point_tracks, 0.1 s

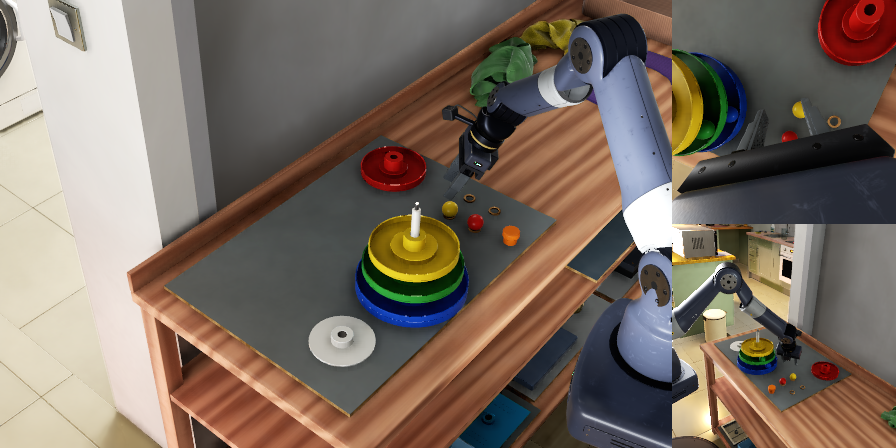R 234 -81 1892, -43 66 62, 10 -65 76, 50. Base. Camera 1280, 0 -76 -65
0: (480.2, 141.4, 1.817)
1: (449.2, 193.8, 1.865)
2: (449.5, 172.8, 1.918)
base: (0.000, 0.000, 0.000)

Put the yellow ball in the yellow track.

0: (480.0, 147.1, 1.848)
1: (450.8, 199.0, 1.897)
2: (451.3, 178.1, 1.950)
